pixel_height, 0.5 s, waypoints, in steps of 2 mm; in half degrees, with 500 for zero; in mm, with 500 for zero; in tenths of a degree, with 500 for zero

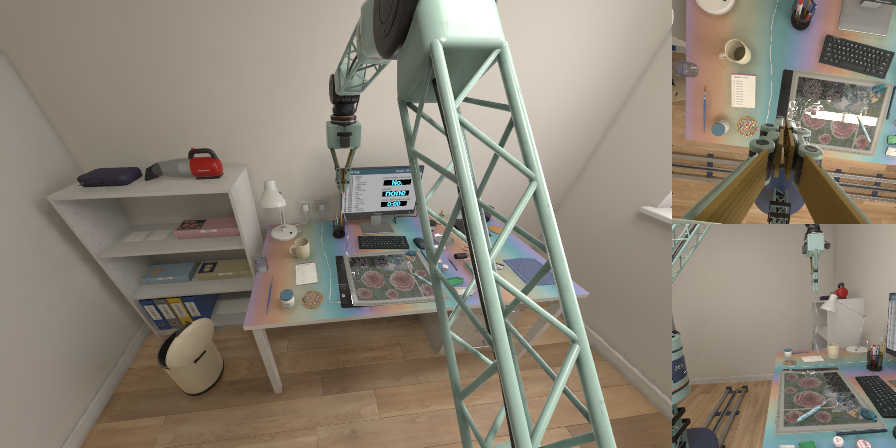R 26 377 842, 0 100 0, 100 0 10, 1. Base. Camera 1605, 0 55 83, 100 0 0

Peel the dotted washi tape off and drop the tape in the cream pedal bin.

R341185614500500500503 B500638500
